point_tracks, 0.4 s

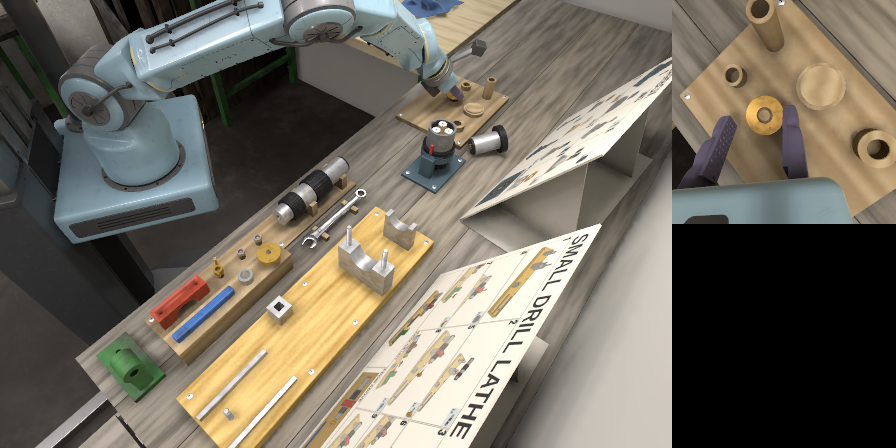R 281 -301 990, 64 29 71, 32 74 -59, 49. Base. Camera 636, -2 -62 -78
0: (431.5, 64.2, 0.905)
1: (449.4, 84.5, 1.011)
2: (463.9, 101.4, 0.970)
base: (0.000, 0.000, 0.000)

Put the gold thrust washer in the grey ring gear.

0: (433.5, 66.6, 0.912)
1: (451.2, 86.4, 1.017)
2: (465.6, 103.3, 0.977)
